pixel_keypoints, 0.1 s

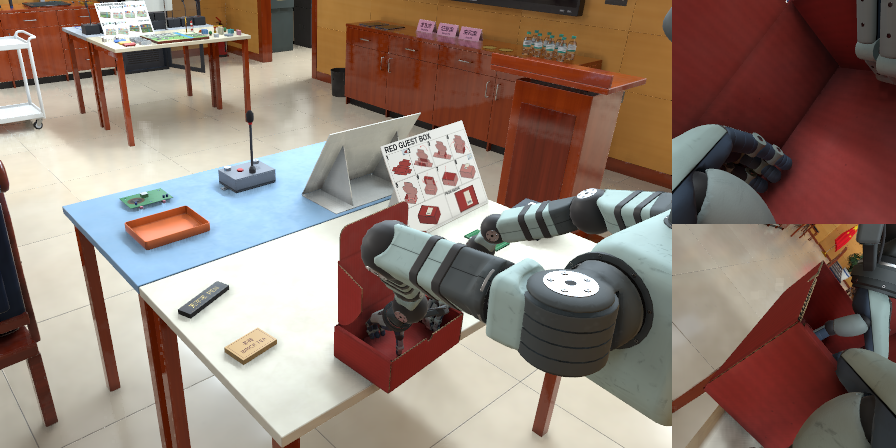R 249 239 1374, -14 92 37, -75 14 -64, 36, tips 12 15 105, 18 63 106, 4 63 105, -11 64 102. L 121 266 1327, 6 86 51, 49 42 -76, 59, tips 13 -4 104, 18 -76 106, 3 -75 105, -11 -76 102. Base. Camera 1629, 2 -89 -45

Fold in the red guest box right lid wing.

R615588503613650503598660503t500499500i500501500m500501500r500500500 L550616504563696500542663505t499500500i501501500m501495502r500500500 B500500500
